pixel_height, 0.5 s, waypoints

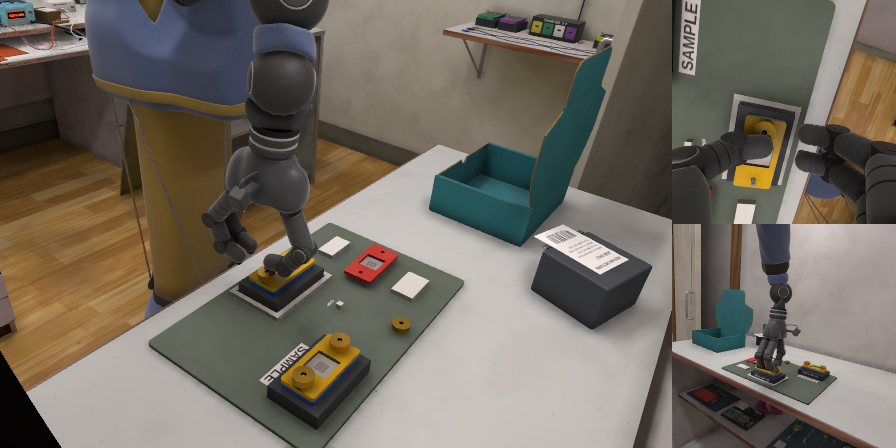R -76 442 617, -11 99 4, -90 -12 43, 22, tips 0 -22 158, 15 23 160, -15 23 160. Base. Camera 498, 4 52 86, 100 -8 0

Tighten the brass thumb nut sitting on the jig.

R241268054501484500506t500495503i500500500m500501500 B500500500
